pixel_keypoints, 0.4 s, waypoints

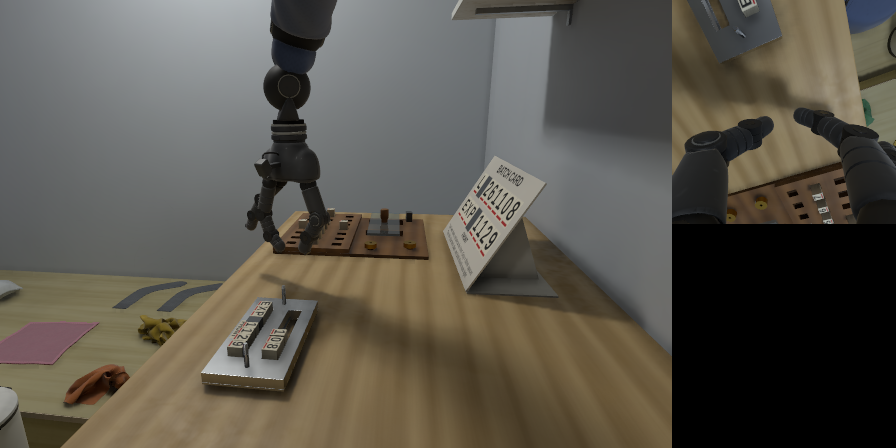R -76 30 771, 2 96 27, -84 -13 53, 71, tips 0 -24 177, 15 21 178, -15 118 160. Base. Camera 1122, -1 -96 -27

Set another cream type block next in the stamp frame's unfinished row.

R461405696480492697448484682t500499500i500500500m500500500 B500500500
